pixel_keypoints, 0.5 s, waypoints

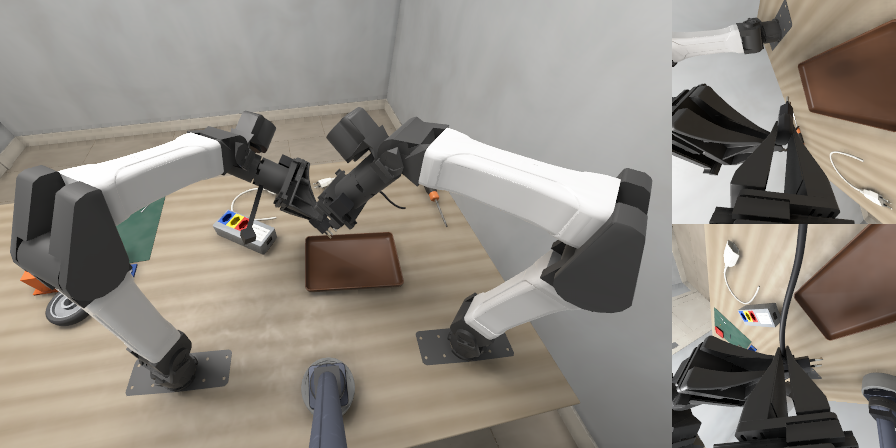R -11 -41 593, -57 41 72, 70 69 17, 7. L -42 -12 582, 88 37 30, -37 14 92, 16. Camera 639, 0 -62 -79

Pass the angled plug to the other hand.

R530425498486458496500479501 L424455500478491492481489508
